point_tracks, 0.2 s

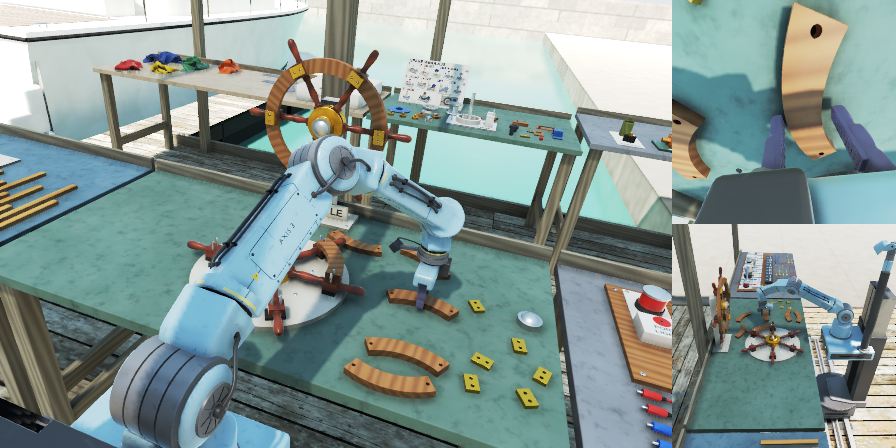R 210 155 1059, -8 88 48, -38 42 -82, 48. Base. Camera 651, 8 -87 -48
0: (433.5, 245.6, 1.002)
1: (427.3, 281.6, 1.087)
2: (421.0, 297.0, 1.031)
base: (0.000, 0.000, 0.000)

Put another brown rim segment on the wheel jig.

0: (432.8, 249.2, 1.005)
1: (426.7, 284.8, 1.090)
2: (420.4, 300.4, 1.034)
